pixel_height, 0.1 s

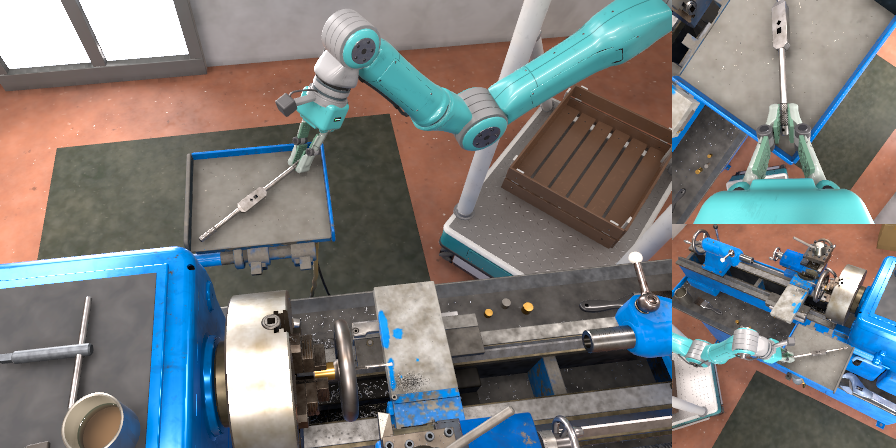R -70 781 616, -38 85 -37, -69 0 72, 9. Camera 1186, -1 85 53, 100 1 0

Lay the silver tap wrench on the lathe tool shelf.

R299160404500500501512
